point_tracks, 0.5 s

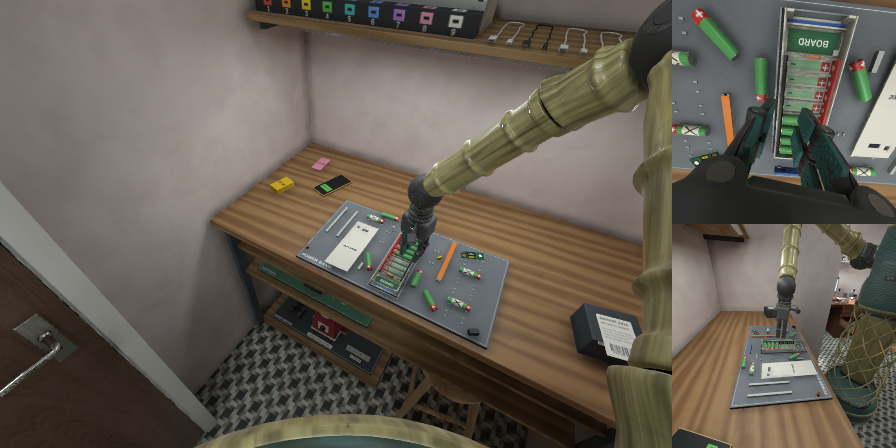R 230 78 941, 4 69 72, -74 -47 49, 31. Base. Camera 796, 0 -72 -69
0: (417.6, 221.3, 0.855)
1: (418.8, 253.5, 0.929)
2: (404.2, 244.8, 0.954)
base: (0.000, 0.000, 0.000)

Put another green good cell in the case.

0: (429.0, 243.2, 0.805)
1: (432.4, 284.4, 0.857)
2: (410.3, 259.6, 0.920)
